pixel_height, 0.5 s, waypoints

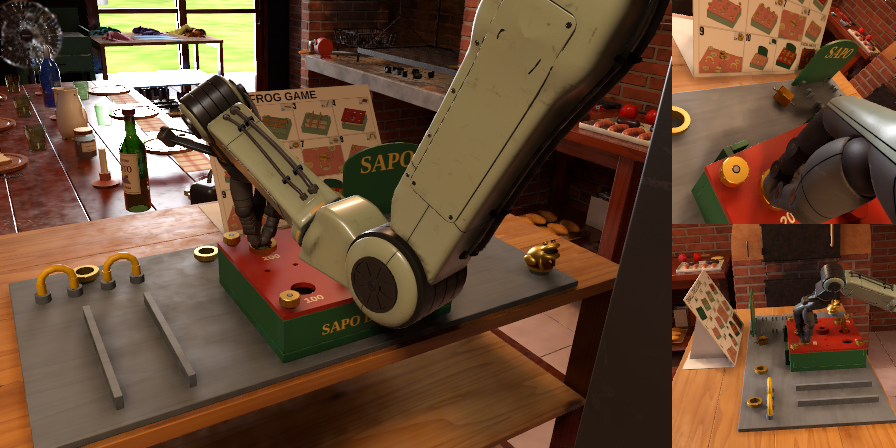R -114 405 890, -2 100 0, 49 1 87, 0, tips 18 48 148, 30 54 148, 9 58 149, -13 50 69. Base. Camera 522, 1 39 92, 100 -3 0

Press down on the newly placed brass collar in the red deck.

R261241104500501497500t504515493i500502499m499500497r500501502 B500500500
